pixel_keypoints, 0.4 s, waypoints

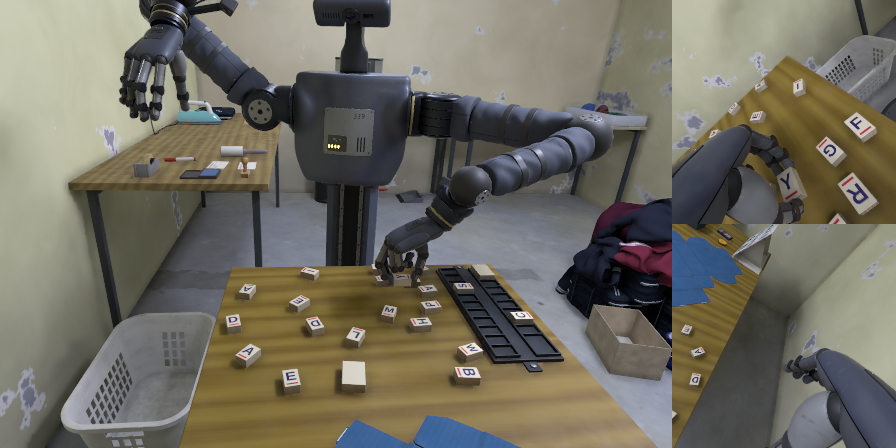R -287 -198 727, -3 93 38, -14 37 -92, 96, tips 15 -12 123, 21 106 124, 4 106 125, -13 107 122, -28 104 102. L 130 104 846, -3 93 37, 100 4 -1, 31, tips 15 -23 124, 24 -69 125, 7 -68 125, -10 -40 61, -21 -40 55. Base. Camera 465, 3 -93 -38

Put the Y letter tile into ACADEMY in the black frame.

R325213500 L611481523612563524595562522t501491498i500504499m500505498r500499497l500500498 B500500500
